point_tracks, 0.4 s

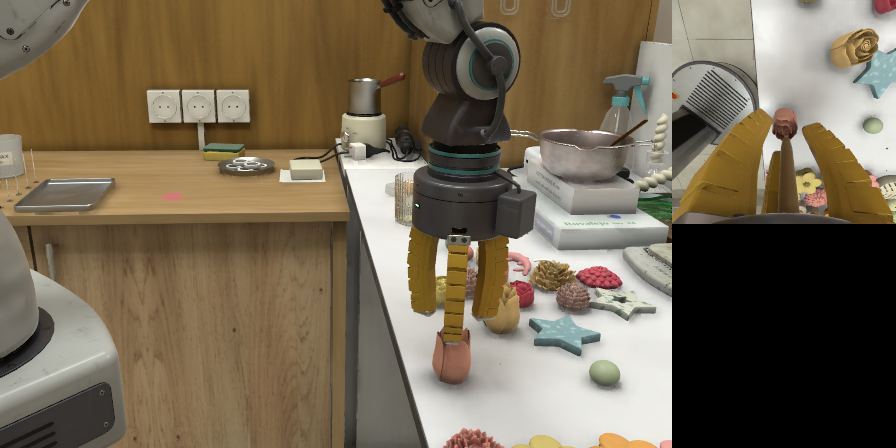R 114 92 625, 0 94 33, 95 -11 30, 45. Camera 360, 1 -94 -33
0: (460.1, 199.9, 0.585)
1: (422.4, 322.7, 0.615)
2: (481.5, 312.3, 0.635)

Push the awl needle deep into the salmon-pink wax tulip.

0: (458.7, 207.4, 0.587)
1: (421.1, 329.0, 0.618)
2: (479.0, 318.9, 0.637)
